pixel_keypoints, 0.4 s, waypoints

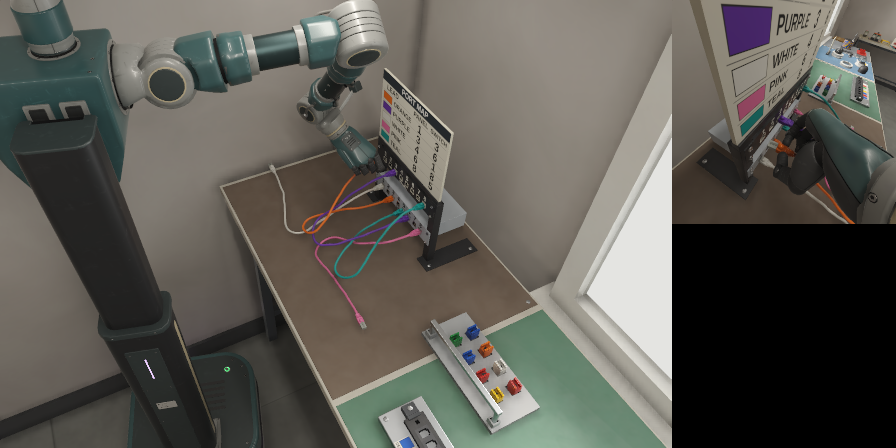R 94 -142 1410, 34 45 82, 60 57 -56, 3, tips 18 34 106, 18 57 108, 7 45 63, -11 43 55, -22 42 51. Base. Camera 1908, 0 -68 -73

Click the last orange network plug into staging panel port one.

R527367501538409499542414502t501510495i502491494m500500500r501500500l501500500 B500500500
